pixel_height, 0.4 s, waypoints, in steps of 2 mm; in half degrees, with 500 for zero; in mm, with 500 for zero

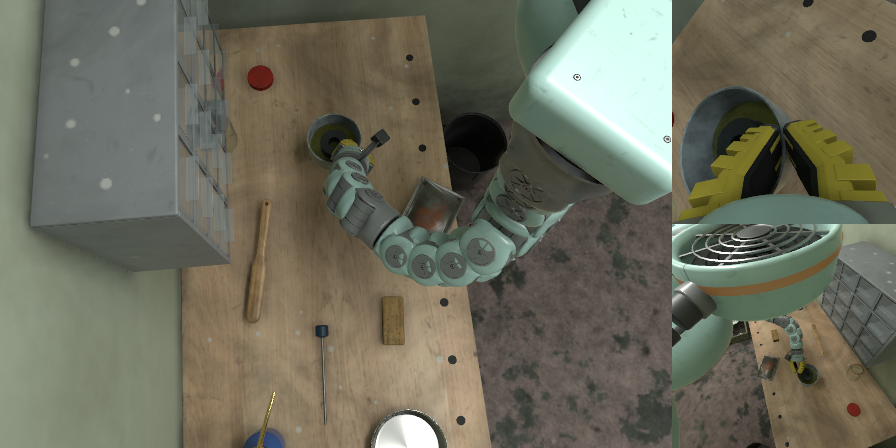R 49 993 417, 15 77 63, 82 25 -51, 1. Camera 1980, 1 97 26, 100 -1 0

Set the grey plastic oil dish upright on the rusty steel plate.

R400195494501552500499
